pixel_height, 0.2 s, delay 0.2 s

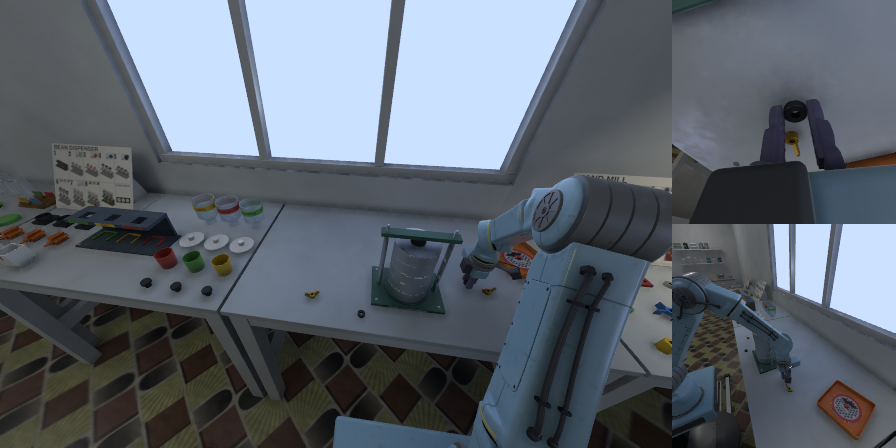R 411 571 454, -1 100 0, 15 0 99, 21. Camera 601, 0 60 80, 100 0 0

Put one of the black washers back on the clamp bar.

R477263116500500500480
